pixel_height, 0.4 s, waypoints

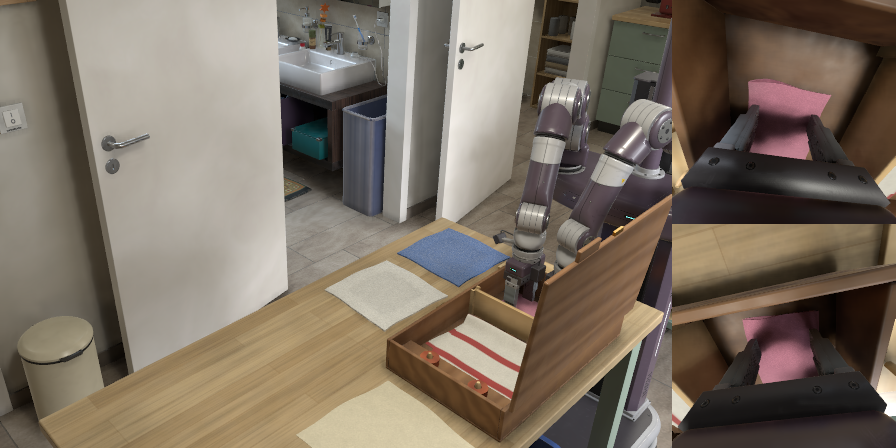R 440 928 1334, 0 100 -1, 74 1 68, 69. L 513 930 1253, -1 100 0, -74 -1 -67, 68. Base. Camera 953, 0 47 88, 100 0 0

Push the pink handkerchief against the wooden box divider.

R518301020 L558322020 B500500500
